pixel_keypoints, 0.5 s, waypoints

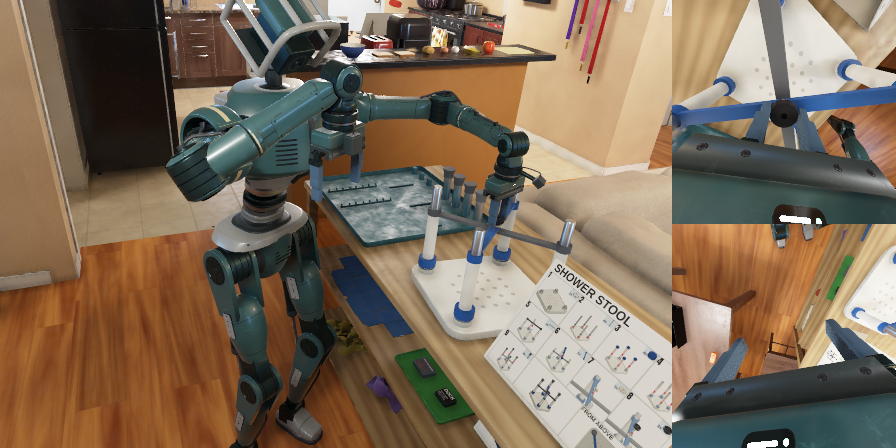R 1 -77 1041, -4 88 48, 63 -35 69, 110. L 434 -16 1410, -4 87 49, -79 28 -55, 35. Base. Camera 909, 4 -88 -48

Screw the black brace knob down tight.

R502354500 L668428498665499490655481507 B500500500
